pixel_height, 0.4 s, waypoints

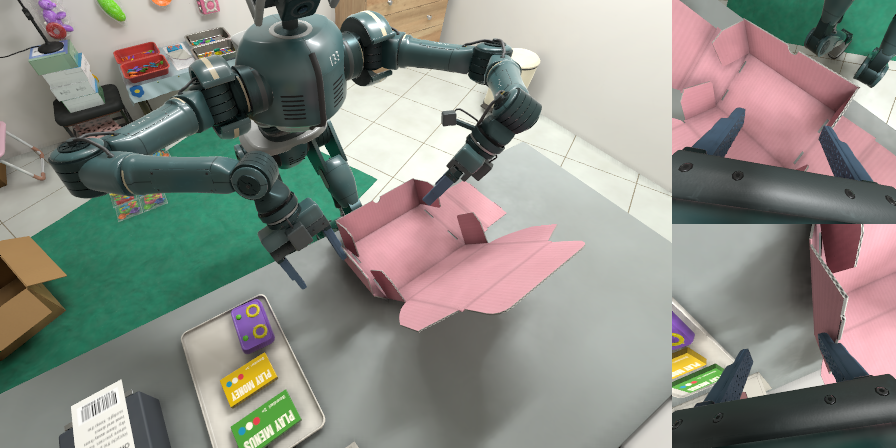R -38 538 311, 45 84 -30, 81 -24 53, 80. L 207 531 494, -50 86 -10, 48 37 79, 90. Base. Camera 661, -1 79 61, 100 2 0

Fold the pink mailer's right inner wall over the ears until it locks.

R320266123 L440186132518456552520 B500500500
